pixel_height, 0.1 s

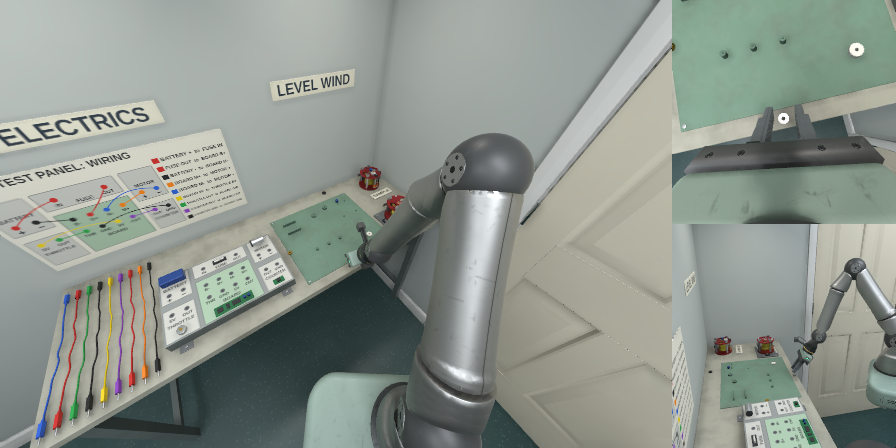R 69 679 496, -23 84 50, 91 0 42, 30. Head 2 45. Camera 719, 0 71 70, 100 0 0

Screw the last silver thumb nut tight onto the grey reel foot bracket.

R353257036
